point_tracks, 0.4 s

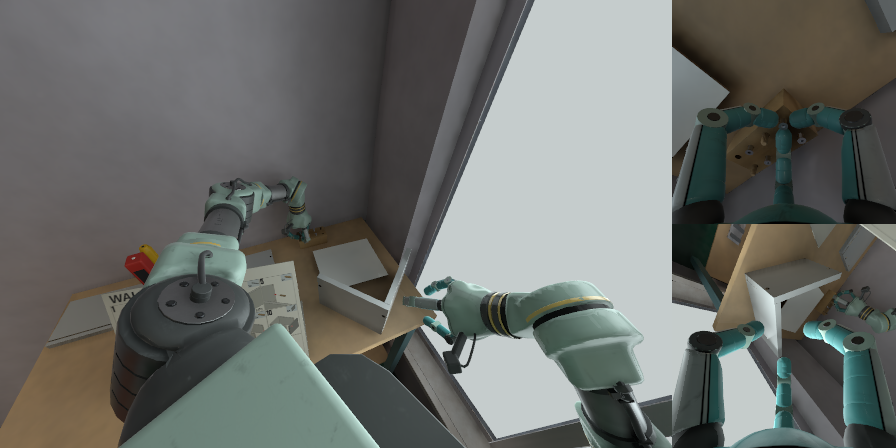R 180 167 464, -35 25 90, -32 -94 13, 50, tips 0 -33 147, 28 17 146, -28 17 146. L -142 60 930, 0 75 66, -100 6 -6, 14, tips 0 15 133, 13 -8 133, -12 -7 132. Base. Head 46 41. Camera 1506, 0 -75 -66
0: (475.1, 309.8, 0.356)
1: (428.4, 320.5, 0.460)
2: (415.8, 287.3, 0.469)
3: (0.000, -0.033, 0.147)
4: (0.028, 0.017, 0.146)
5: (-0.028, 0.017, 0.146)
10: (297.5, 215.1, 0.850)
11: (296.7, 237.8, 0.929)
12: (305.0, 237.2, 0.931)
13: (0.000, 0.015, 0.133)
14: (0.013, -0.008, 0.133)
15: (-0.012, -0.007, 0.132)
base: (0.000, 0.000, 0.000)
head: (0.800, 0.717)

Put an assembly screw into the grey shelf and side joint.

0: (475.0, 309.6, 0.356)
1: (428.4, 320.3, 0.460)
2: (415.8, 287.2, 0.469)
10: (297.8, 215.6, 0.852)
11: (296.8, 238.1, 0.931)
12: (305.3, 237.6, 0.933)
14: (0.014, -0.008, 0.133)
15: (-0.015, -0.009, 0.133)
